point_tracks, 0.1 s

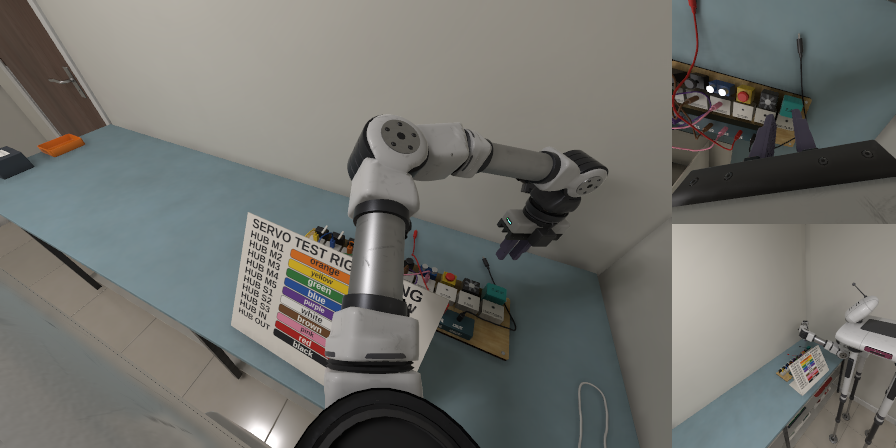R 405 70 617, -5 71 71, 100 1 6, 23. Base. Camera 644, 0 -71 -71
0: (538.1, 215.7, 0.532)
1: (498.6, 252.7, 0.615)
2: (516.2, 252.8, 0.618)
base: (0.000, 0.000, 0.000)

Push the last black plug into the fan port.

0: (556.5, 220.6, 0.531)
1: (510.2, 250.0, 0.626)
2: (525.5, 247.1, 0.634)
